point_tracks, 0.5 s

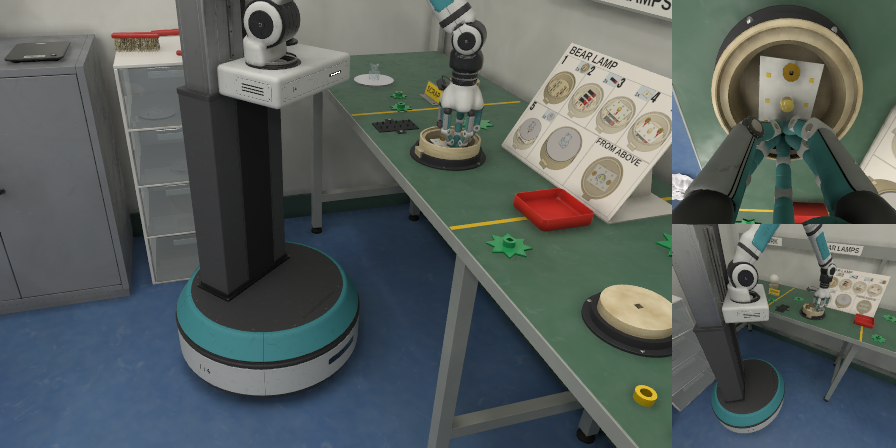R 299 -203 1408, -1 86 51, 84 28 -47, 7, tips 0 -12 147, 10 -4 147, 5 8 146, -8 10 147, -12 -3 147. Base. Camera 1387, 2 -86 -51
0: (461.4, 93.7, 1.347)
1: (450.4, 139.9, 1.414)
2: (460.7, 142.2, 1.401)
3: (0.000, -0.012, 0.147)
4: (0.010, -0.004, 0.147)
5: (0.005, 0.008, 0.146)
6: (-0.008, 0.010, 0.147)
7: (-0.012, -0.003, 0.147)
base: (0.000, 0.000, 0.000)

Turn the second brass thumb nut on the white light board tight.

0: (460.7, 98.7, 1.353)
1: (450.7, 143.4, 1.426)
2: (458.5, 147.7, 1.402)
3: (0.000, -0.011, 0.146)
4: (0.009, 0.006, 0.145)
5: (0.012, 0.013, 0.151)
6: (-0.006, 0.009, 0.147)
7: (-0.007, -0.002, 0.145)
